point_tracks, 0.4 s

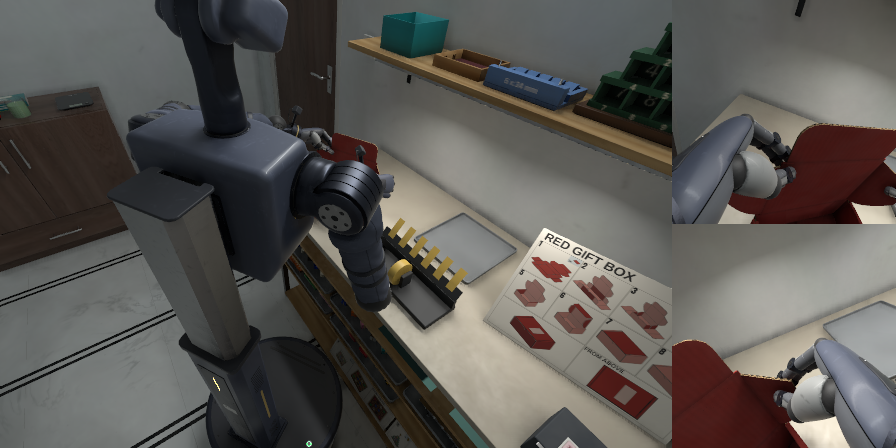R 148 -150 1126, -5 -12 99, 100 -1 5, 0, tips 13 42 123, 21 53 126, 7 54 125, -10 43 56, -22 41 51. L -15 -275 1208, 71 69 12, -46 59 -66, 0, tips 15 -41 124, 22 -53 125, 6 -52 125, -10 -43 56, -22 -41 51. Base. Camera 807, 2 -74 -67
0: (384.4, 179.5, 1.007)
1: (374.6, 179.9, 1.126)
2: (380.3, 179.9, 1.127)
3: (0.013, 0.042, 0.123)
4: (0.021, 0.053, 0.126)
5: (0.007, 0.054, 0.125)
6: (-0.010, 0.043, 0.056)
7: (-0.022, 0.041, 0.051)
10: (307.9, 126.3, 1.193)
11: (329.8, 150.8, 1.201)
12: (332.3, 148.5, 1.215)
13: (0.015, -0.041, 0.124)
14: (0.022, -0.053, 0.125)
15: (0.006, -0.052, 0.125)
16: (-0.010, -0.043, 0.056)
17: (-0.022, -0.041, 0.051)
base: (0.000, 0.000, 0.000)

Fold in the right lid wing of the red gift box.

0: (368.1, 178.3, 1.017)
1: (367.2, 177.9, 1.136)
2: (372.8, 178.7, 1.133)
3: (0.022, 0.072, 0.107)
4: (0.019, 0.034, 0.117)
5: (0.005, 0.035, 0.114)
7: (-0.021, 0.041, 0.051)
10: (308.4, 127.4, 1.195)
11: (330.1, 152.0, 1.203)
12: (332.7, 149.7, 1.216)
13: (0.017, -0.070, 0.109)
14: (0.020, -0.038, 0.118)
15: (0.004, -0.033, 0.112)
16: (-0.010, -0.044, 0.056)
17: (-0.021, -0.041, 0.051)
